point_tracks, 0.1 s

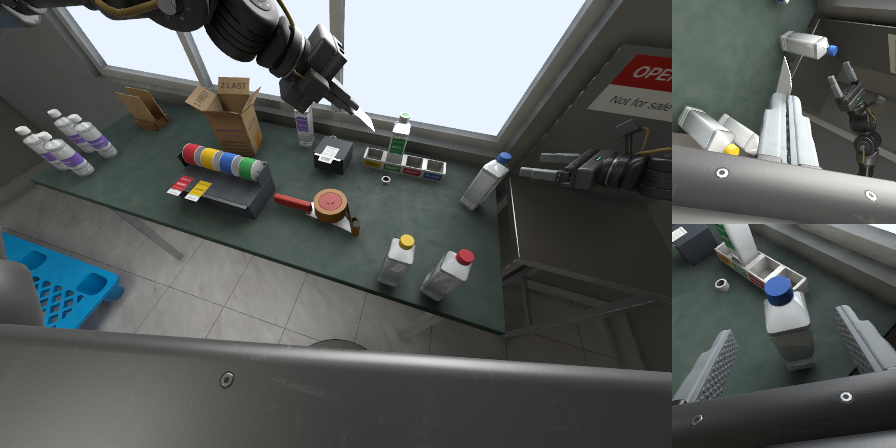R 512 -151 586, -49 -31 81, 82 -47 32, 84. L 28 -224 433, 71 19 68, 68 -43 -59, 0. Base. Camera 1426, 0 -56 -83
0: (603.4, 169.4, 0.489)
1: (524.1, 171.8, 0.569)
2: (546.4, 156.0, 0.603)
10: (297.4, 61.8, 0.351)
11: (353.6, 100.1, 0.426)
12: (345.9, 108.1, 0.439)
base: (0.000, 0.000, 0.000)

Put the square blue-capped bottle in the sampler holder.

0: (585.0, 171.3, 0.514)
1: (511.5, 173.6, 0.594)
2: (533.3, 158.1, 0.628)
10: (297.3, 61.8, 0.351)
11: (353.5, 100.2, 0.427)
12: (345.9, 108.0, 0.439)
